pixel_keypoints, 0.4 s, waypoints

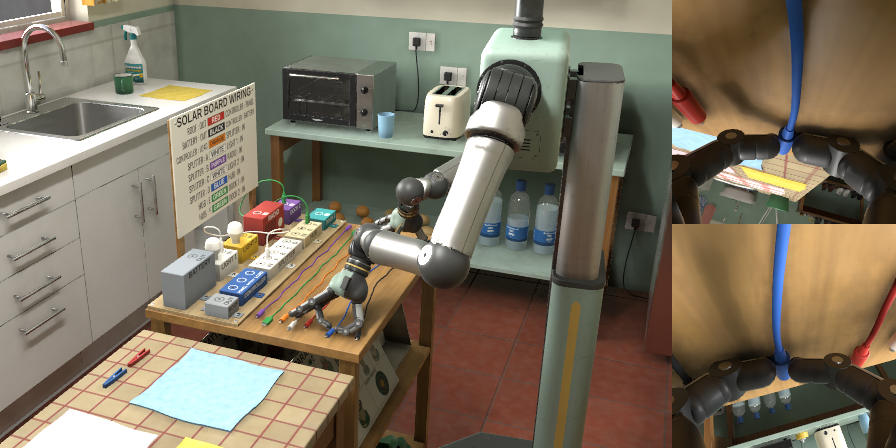R 201 51 2391, 1 59 81, -91 -33 25, 7, tips 0 -14 127, 23 97 133, 0 10 127, -23 99 133. L -12 250 1895, -39 92 -10, 89 34 -30, 7, tips 0 15 127, 23 -98 133, 0 -10 127, -23 -96 135. Base. Camera 947, 1 -93 -37

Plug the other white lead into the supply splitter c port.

R576486495580526495567519496t500496503i500505495m500506504r500504496 L522584496509660495494651497t500503502i500495496m500493504r500493495 B500500500
